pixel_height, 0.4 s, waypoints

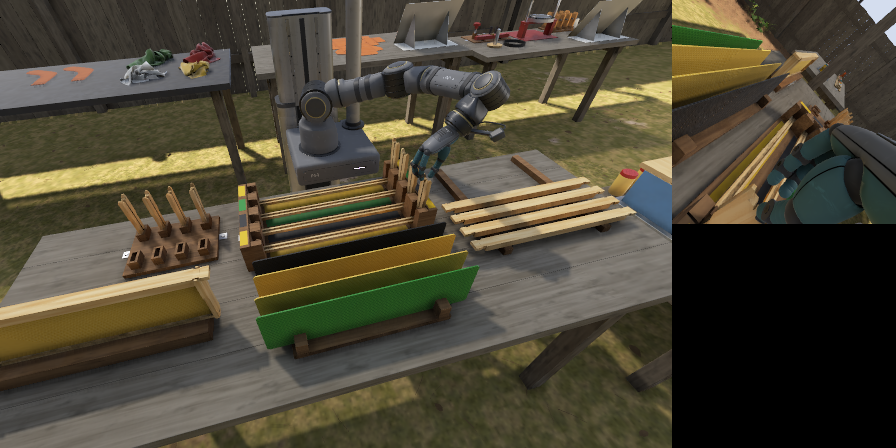R 205 430 620, -12 99 -5, -94 -13 -32, 15, tips 12 26 106, 18 54 107, 3 54 106. Base. Camera 613, -2 69 72, 100 3 0

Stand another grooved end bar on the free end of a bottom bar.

R357166210500502500506t500496499i500502499m500503500 B500500500
